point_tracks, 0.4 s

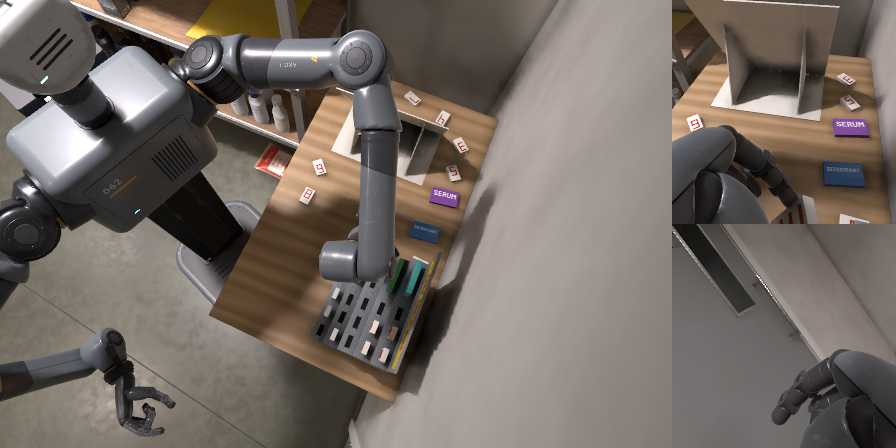R -396 443 938, 93 34 11, -26 86 -43, 23, tips 16 19 123, 26 74 125, 6 44 75, -13 40 67. L 112 64 940, 51 45 73, 10 81 -57, 14, tips 17 -26 123, 25 -67 124, 6 -45 63, -14 -43 56. Base. Camera 1145, 0 -31 -95
0: (110.3, 400.8, 0.925)
1: (166.5, 406.0, 0.948)
2: (158.2, 426.2, 0.929)
3: (0.016, 0.019, 0.123)
4: (0.026, 0.074, 0.125)
5: (0.006, 0.044, 0.075)
6: (-0.013, 0.040, 0.067)
10: (359.3, 228.0, 0.852)
11: (385.2, 257.3, 0.930)
12: (382.7, 244.9, 0.949)
13: (0.017, -0.026, 0.123)
14: (0.025, -0.067, 0.124)
15: (0.006, -0.045, 0.063)
16: (-0.014, -0.043, 0.056)
base: (0.000, 0.000, 0.000)

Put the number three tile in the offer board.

0: (110.4, 400.8, 0.924)
1: (166.7, 405.9, 0.947)
2: (158.3, 426.2, 0.929)
4: (0.025, 0.074, 0.125)
5: (0.006, 0.044, 0.074)
10: (348.0, 260.6, 0.832)
11: (388.6, 287.1, 0.883)
12: (389.0, 278.9, 0.895)
13: (0.018, -0.036, 0.121)
14: (0.024, -0.057, 0.121)
15: (0.006, -0.045, 0.064)
16: (-0.013, -0.043, 0.056)
